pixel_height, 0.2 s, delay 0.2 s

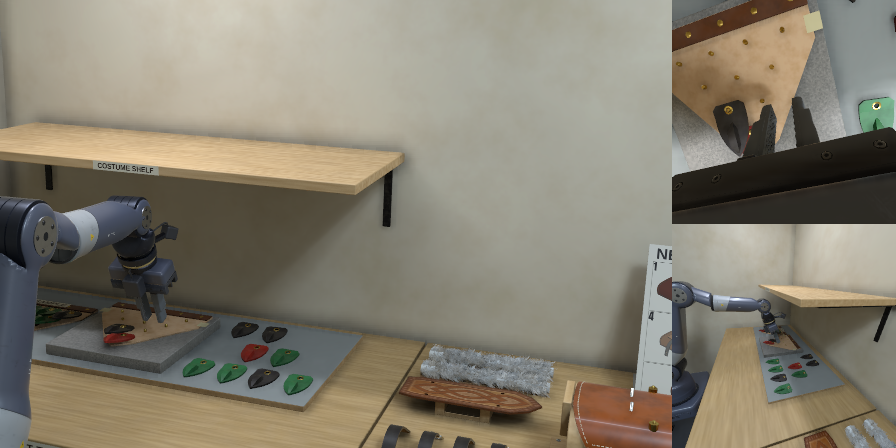R -326 600 1591, 11 93 35, 95 0 -31, 21. Base. Camera 684, 1 25 97, 100 -3 0

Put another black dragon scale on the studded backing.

R199328083501503499500
